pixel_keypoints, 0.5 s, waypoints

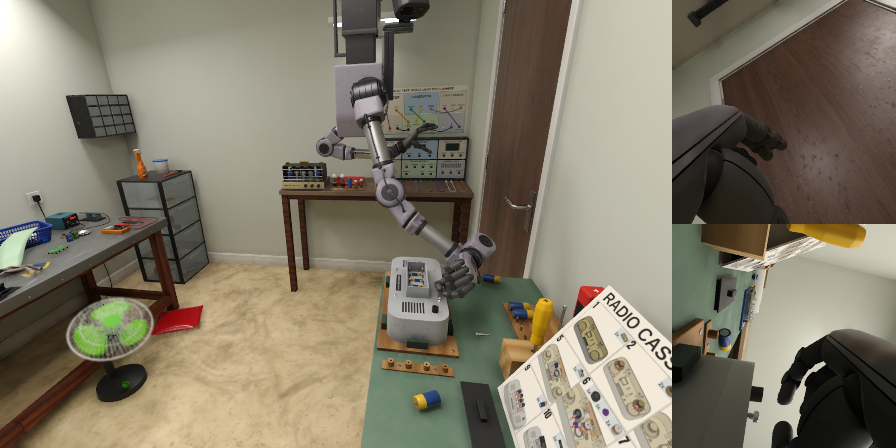R 264 174 862, -89 44 -10, 13 4 -99, 5, tips 15 32 108, 22 61 110, 5 43 74, -11 40 66, -27 37 60. L 463 -407 1616, 95 22 -23, -14 93 33, 96, tips 15 12 123, 26 -105 124, 5 -106 125, -16 -106 122, -40 -102 103. Base. Camera 590, -4 -93 -35

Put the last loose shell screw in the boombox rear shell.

R659556443626609485630616475t500499500i500501500m500500500r500500499l500500500 L570367500i500500500m500500500 B500500500
